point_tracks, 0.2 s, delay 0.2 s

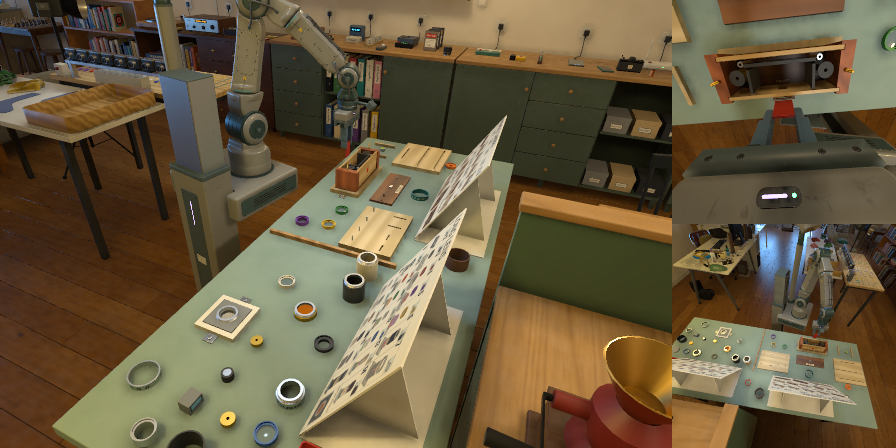R 36 -281 1440, -2 84 54, -42 48 -77, 29. Base. Camera 680, 2 -84 -54
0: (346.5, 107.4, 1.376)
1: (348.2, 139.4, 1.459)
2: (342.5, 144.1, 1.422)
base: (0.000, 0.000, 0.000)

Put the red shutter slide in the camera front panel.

0: (346.3, 111.7, 1.383)
1: (346.4, 144.7, 1.456)
2: (344.1, 146.7, 1.440)
